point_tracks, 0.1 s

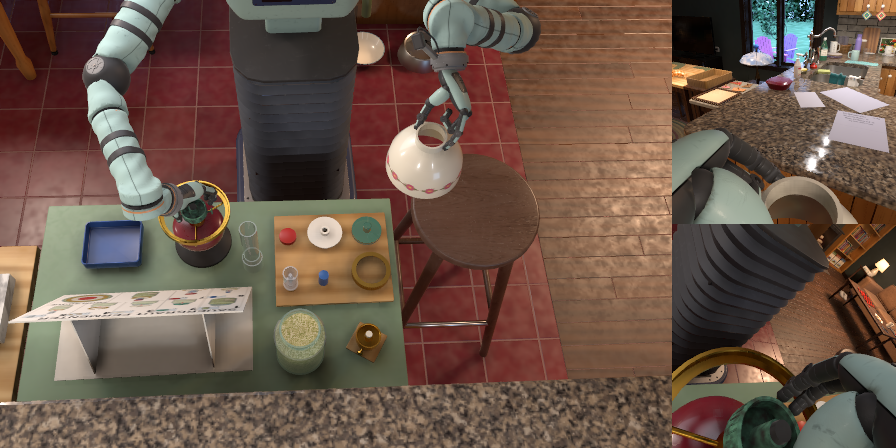R -305 -34 1418, -6 45 89, 74 -58 34, 62, tips 13 2 104, 18 77 105, 3 76 105. L 174 -158 1175, -51 78 36, -75 -60 27, 33, tips 11 -7 104, 12 -69 105, 5 -38 52. Base. Camera 1432, 4 -45 -89
0: (184.5, 178.8, 1.311)
1: (177.0, 218.2, 1.404)
2: (208.1, 196.5, 1.431)
3: (0.013, 0.002, 0.104)
4: (0.018, 0.077, 0.105)
5: (0.003, 0.076, 0.105)
10: (471.9, 75.6, 1.132)
11: (421.0, 125.6, 1.182)
12: (444.7, 142.7, 1.168)
13: (0.011, -0.007, 0.104)
14: (0.012, -0.069, 0.105)
15: (0.005, -0.038, 0.052)
base: (0.000, 0.000, 0.000)

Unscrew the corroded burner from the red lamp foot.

0: (183.4, 178.4, 1.312)
1: (172.1, 212.1, 1.411)
2: (212.3, 202.2, 1.426)
3: (0.013, 0.000, 0.104)
4: (0.017, 0.079, 0.105)
5: (0.003, 0.079, 0.105)
10: (471.2, 74.7, 1.131)
11: (423.6, 127.3, 1.179)
12: (440.6, 139.5, 1.169)
13: (0.016, -0.036, 0.099)
14: (0.015, -0.040, 0.098)
